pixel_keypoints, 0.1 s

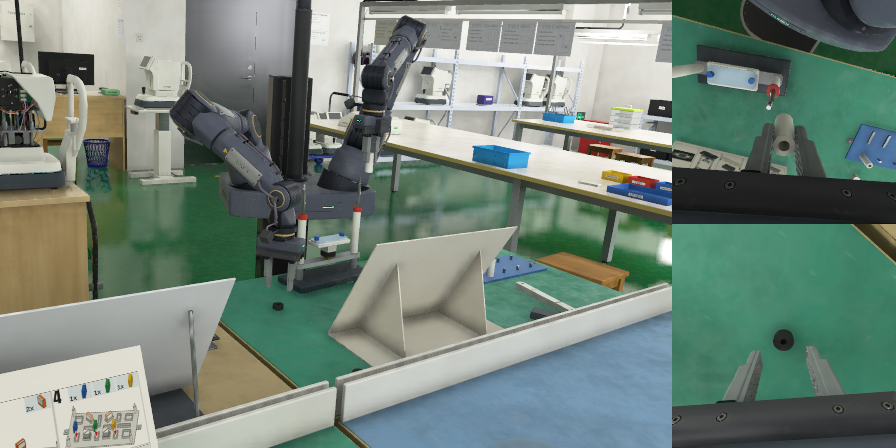R -142 148 1585, -7 96 26, -96 -14 24, 46. L 96 -187 1811, -7 96 26, 71 -14 69, 21. Base. Camera 1389, 7 -96 -26

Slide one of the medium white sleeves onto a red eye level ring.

R445519500 L533334497531398493527398501 B500500500
